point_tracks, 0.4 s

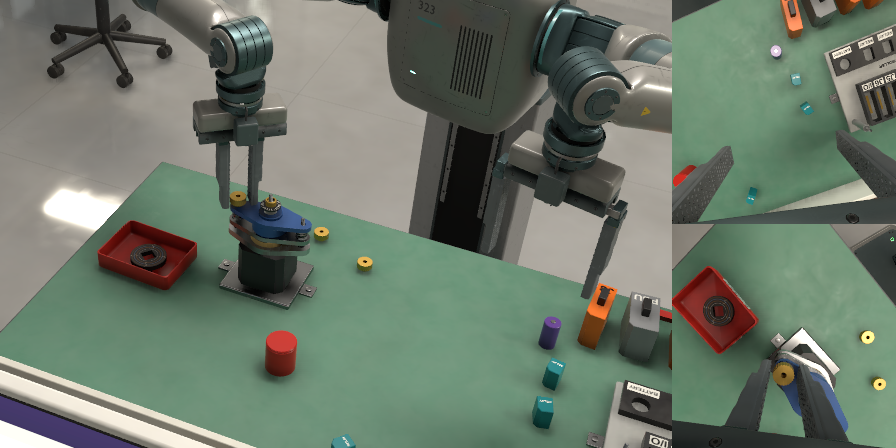R -149 -42 1498, -8 78 62, 95 -14 29, 33. L 258 50 1243, -8 78 62, 83 40 -40, 128. Camera 1051, 8 -78 -62
0: (238.8, 129.5, 1.424)
1: (220.6, 197.7, 1.491)
2: (254.2, 193.2, 1.506)
10: (558.8, 186.3, 1.169)
11: (592.0, 287.2, 1.214)
12: (486.0, 239.0, 1.272)

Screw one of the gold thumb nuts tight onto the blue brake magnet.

0: (238.7, 129.1, 1.423)
1: (231.2, 193.7, 1.499)
2: (243.7, 196.2, 1.496)
10: (558.5, 186.1, 1.169)
11: (591.9, 287.0, 1.214)
12: (485.9, 239.0, 1.272)
